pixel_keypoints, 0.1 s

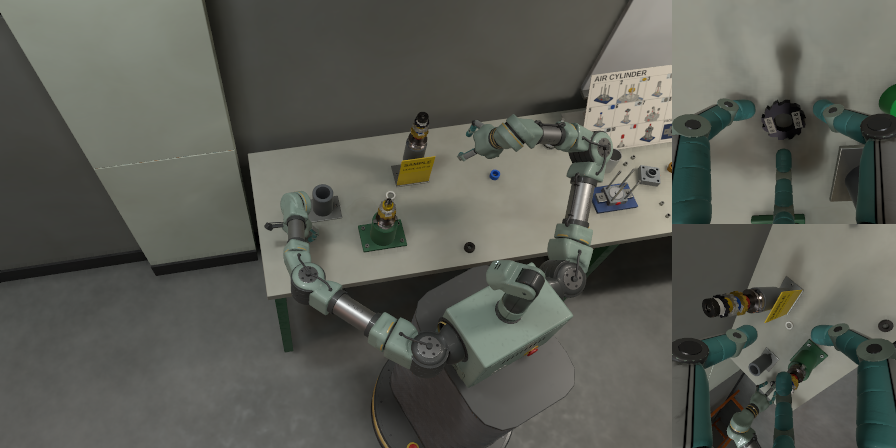R 395 -224 1804, -25 3 97, 15 99 1, 59, tips 0 -38 146, 33 19 146, -32 19 146. L -126 53 2060, -2 46 89, -60 -72 36, 64, tips 0 40 147, 34 -20 147, -34 -20 147. Base. Camera 2692, 2 -47 -88

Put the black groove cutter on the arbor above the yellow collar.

R654374500632362500636406500t500500500i500500500m501500500 L460499504453509504470539503t500499500i500499500m500500500 B500500500
